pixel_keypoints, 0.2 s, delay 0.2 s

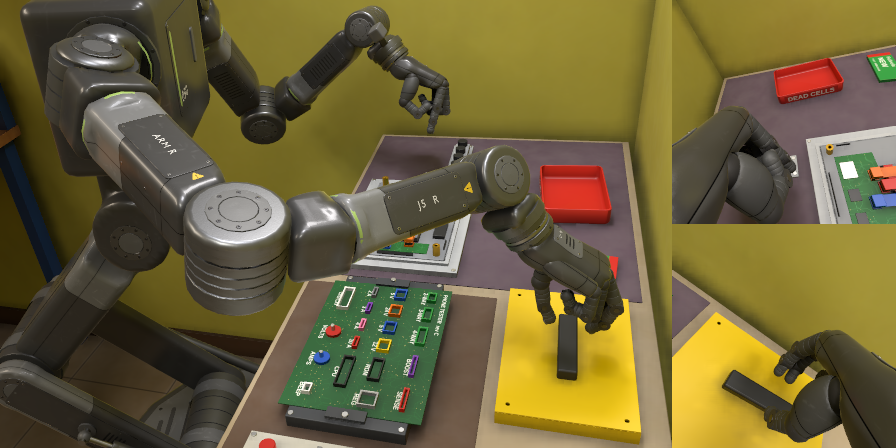R 292 115 848, 9 84 53, 95 8 -29, 34, tips 15 23 124, 24 72 126, 6 72 125, -10 40 66, -22 39 60. L 176 -182 1277, 7 99 13, -99 6 8, 0, tips 21 -44 81, 17 -48 125, 6 -44 74, -10 -40 66, -23 -38 60. Base. Camera 636, -10 -84 -53

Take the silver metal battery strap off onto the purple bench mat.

R740516502704631503759640500t500486502i497516502m499483487r500500500l500500500 L588257500587355500597354500t500500500i499499500m500500500r500500500l500500500 B500500500
